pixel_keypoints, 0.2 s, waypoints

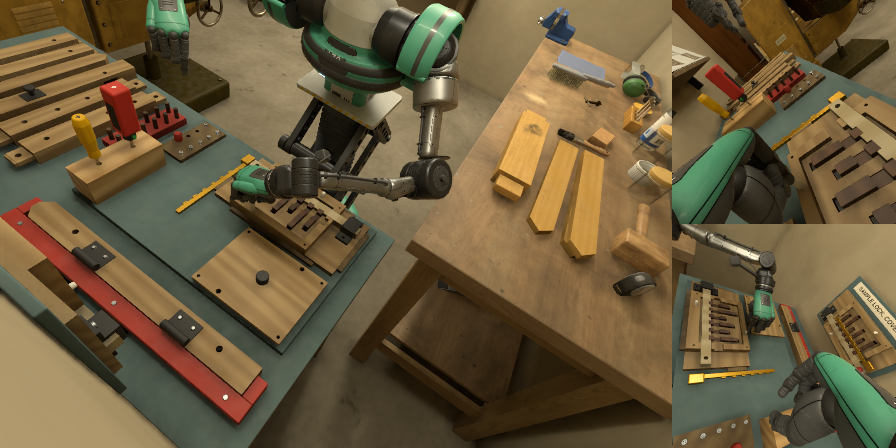R -334 -349 766, -20 61 77, 28 79 -55, 9, tips 15 30 124, 16 64 126, 6 43 74, -10 40 66, -22 39 59. L -195 -56 809, -33 52 79, 78 62 -9, 0, tips 21 -44 80, 17 -47 124, 6 -43 74, -10 -40 66, -23 -39 60. Base. Camera 1515, 21 -61 -77

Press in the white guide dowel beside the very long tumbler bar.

R339174500347255503348269498t501500500i500500500m501500499r500500500l500500500 L424415504419469503412461503t500500500i499498501m500500501r499500501l500500500 B500500500
